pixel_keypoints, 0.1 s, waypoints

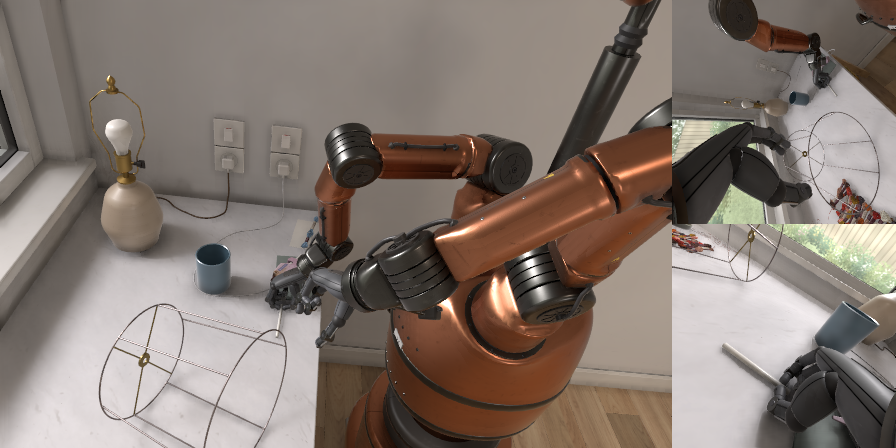R -134 210 1219, -14 95 30, -99 -13 -7, 0, tips 15 31 89, 16 47 91, 5 37 54, -8 36 48. L -32 140 706, -49 79 38, 39 58 -71, 50, tips 12 -8 104, 20 -70 106, 6 -71 106, -9 -34 55. Camera 1688, 12 -78 -62

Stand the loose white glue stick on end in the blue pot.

R450560501450629501438626500t500501500i500499500m500500501r500499501 L519550499486676497467618502t500500500i500500500m500499500r500500498
